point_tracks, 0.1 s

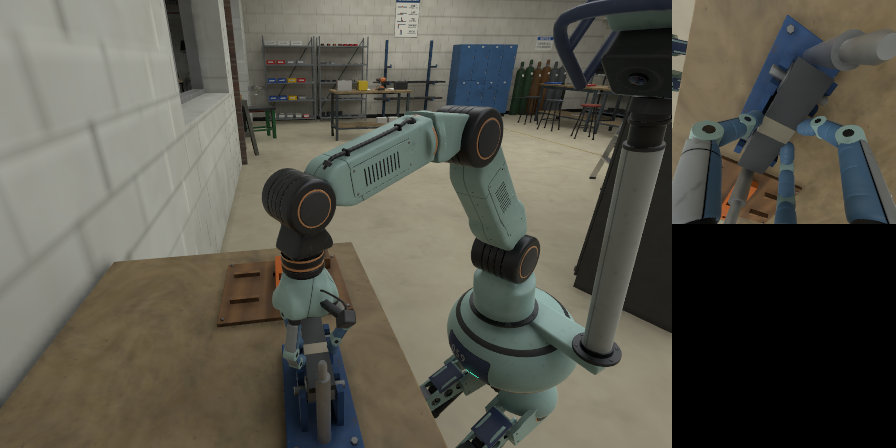R -42 198 560, 2 91 42, -98 10 -15, 37, tips 0 -34 147, 17 15 144, -18 15 144. Base. Camera 516, 0 -91 -41
0: (303.9, 284.9, 0.509)
1: (326.3, 345.4, 0.564)
2: (290.4, 350.9, 0.555)
3: (0.000, -0.034, 0.147)
4: (0.017, 0.015, 0.144)
5: (-0.018, 0.015, 0.144)
base: (0.000, 0.000, 0.000)

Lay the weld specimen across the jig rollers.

0: (303.9, 284.8, 0.509)
1: (328.5, 345.0, 0.565)
2: (288.1, 351.2, 0.555)
3: (0.000, -0.039, 0.147)
4: (0.021, 0.017, 0.144)
5: (-0.021, 0.017, 0.144)
